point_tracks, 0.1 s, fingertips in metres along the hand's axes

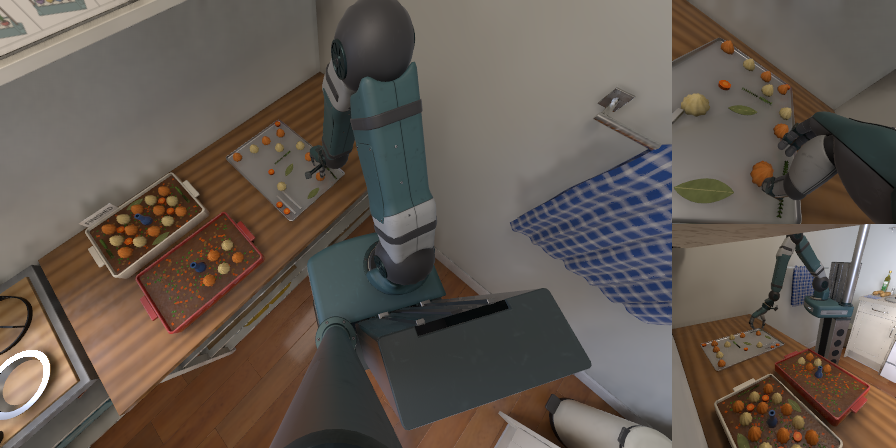R -66 -212 860, -2 36 93, -39 -86 32, 46, tips 15 16 125, 21 77 125, 4 77 126. Base. Camera 790, 0 -36 -93
0: (316.1, 146.5, 0.747)
1: (321.1, 174.5, 0.849)
2: (314.7, 161.0, 0.870)
3 thumb: (0.015, 0.016, 0.125)
4 index: (0.021, 0.077, 0.125)
5 middle: (0.004, 0.077, 0.126)
base: (0.000, 0.000, 0.000)

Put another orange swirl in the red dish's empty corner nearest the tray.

0: (316.6, 150.9, 0.768)
1: (321.4, 177.7, 0.869)
2: (315.2, 164.5, 0.890)
base: (0.000, 0.000, 0.001)
